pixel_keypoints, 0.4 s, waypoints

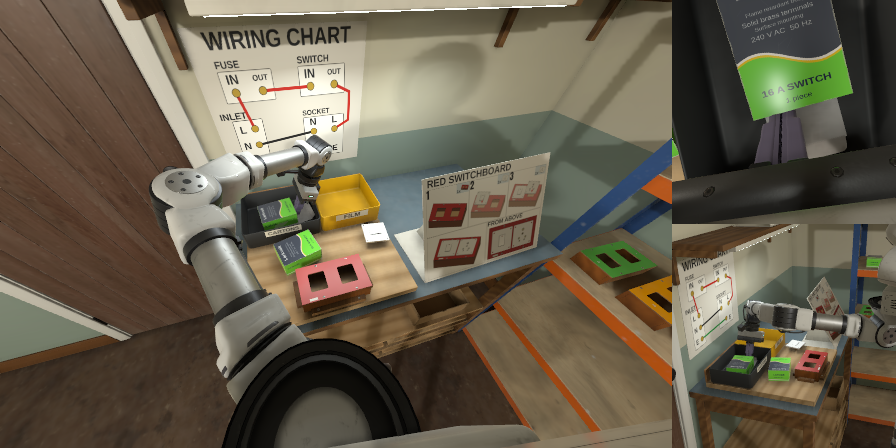R -132 -47 758, -36 70 62, -35 -72 60, 0. Base. Camera 600, 0 -67 -74

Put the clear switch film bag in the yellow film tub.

R472423475470470495470467487 B500500500
